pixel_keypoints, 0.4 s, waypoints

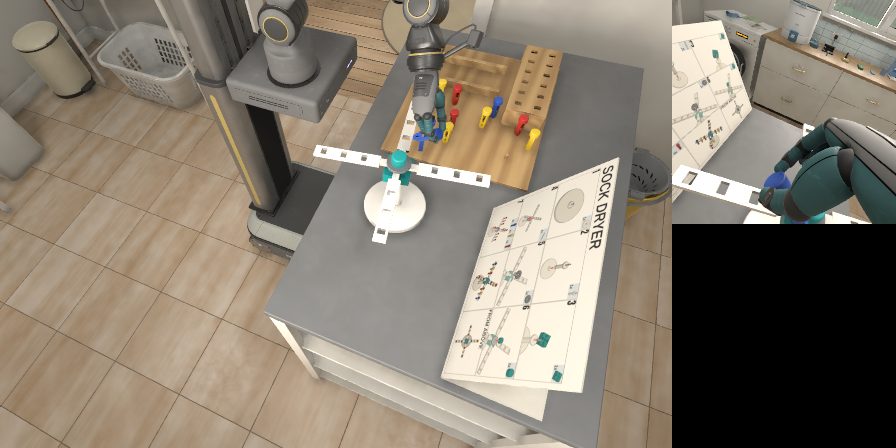R 194 -174 777, 45 57 69, -49 80 -34, 9, tips 13 24 104, 13 55 105, 5 38 53. Base. Camera 1717, -7 -49 -87

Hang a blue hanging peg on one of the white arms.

R566289522593329530594342536t501507498i501494498m500500500 B500500500
